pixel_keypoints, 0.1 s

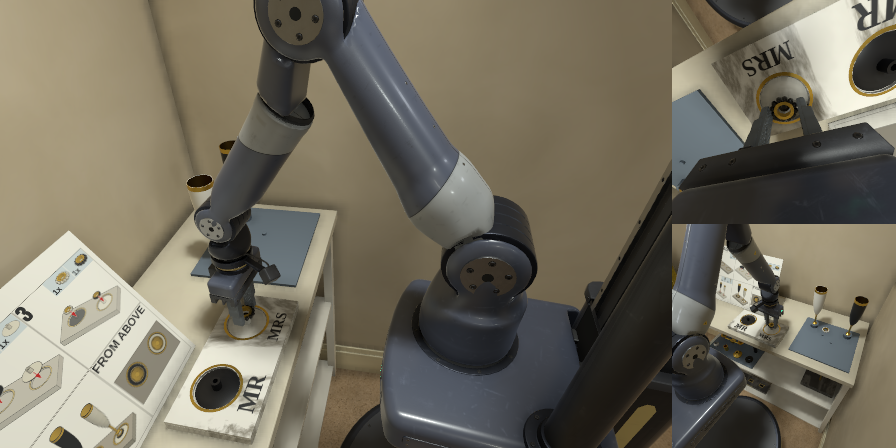R -176 165 757, 1 80 60, -27 58 -77, 37. Base. Camera 638, -2 -80 -60

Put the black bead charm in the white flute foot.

R399561504411623485406635523 B500500500
